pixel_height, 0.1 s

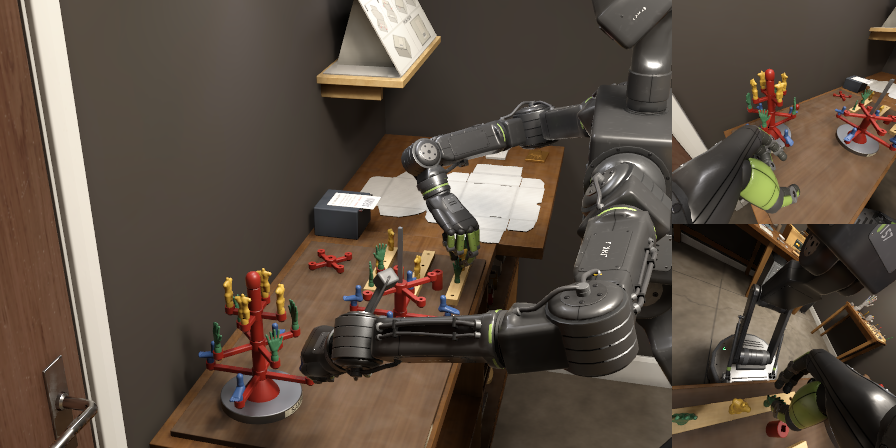R 233 842 1665, 0 100 0, 62 0 -78, 16, tips 16 31 124, 23 61 126, 6 62 125, -10 40 66, -21 39 60. L 2 761 1153, 35 79 50, 82 0 -57, 23, tips 15 -20 125, 15 -73 125, 7 -43 74, -10 -41 66, -22 -39 60. Base. Camera 926, -1 42 91, 100 3 0

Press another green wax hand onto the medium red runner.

R459262070500500500492t499504500i500494500m500495500r500500499l500500500 L350364165500500500501t500500500i501501500m500499500r500500500l501500499 B500500500
